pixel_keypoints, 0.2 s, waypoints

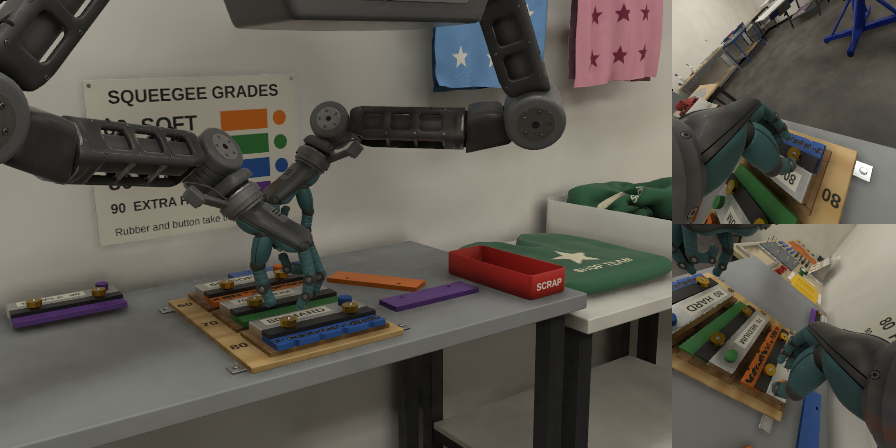R -82 30 1264, 4 97 22, -86 14 -48, 30, tips 15 24 124, 24 70 125, 6 70 125, -10 40 67. L -70 105 1007, 4 98 21, -99 1 14, 30, tips 15 -24 124, 24 -70 125, 7 -69 125, -10 -40 66. Base. Camera 1236, -3 -98 -21

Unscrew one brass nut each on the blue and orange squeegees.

R446432497458527505439537487t500499500i500500500m500500500r500500500 L447487500434610502468611499t500501500i500500500m500500500r500500500 B500500500
